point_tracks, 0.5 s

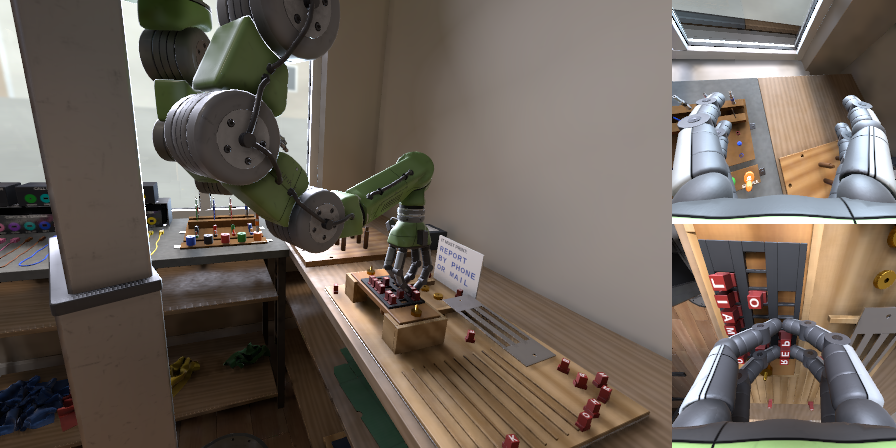R 164 138 726, -2 98 18, 91 -6 41, 0, tips 18 -9 145, 18 6 145, -18 13 147, -18 -11 147. L -275 -297 1255, 6 38 92, 98 -22 2, 126, tips 18 74 147, 18 -74 147, -18 -74 147, -18 74 147. Base. Camera 425, 5 -96 -27
0: (409.0, 232.0, 0.705)
1: (402.4, 283.2, 0.722)
2: (409.4, 282.0, 0.730)
3: (0.018, -0.009, 0.145)
4: (0.018, 0.006, 0.145)
5: (-0.018, 0.013, 0.147)
6: (-0.018, -0.011, 0.147)
10: (257.5, 129.1, 1.145)
11: (284.1, 145.0, 1.257)
12: (248.4, 152.8, 1.253)
13: (0.018, 0.074, 0.147)
14: (0.018, -0.074, 0.147)
15: (-0.018, -0.074, 0.147)
16: (-0.018, 0.074, 0.147)
base: (0.000, 0.000, 0.000)

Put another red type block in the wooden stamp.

0: (409.3, 227.4, 0.702)
1: (399.0, 279.5, 0.715)
2: (413.5, 277.1, 0.732)
3: (0.018, -0.019, 0.146)
4: (0.018, 0.019, 0.147)
5: (-0.018, 0.018, 0.147)
6: (-0.018, -0.020, 0.147)
10: (257.5, 129.1, 1.144)
11: (284.1, 144.9, 1.257)
12: (248.4, 152.8, 1.253)
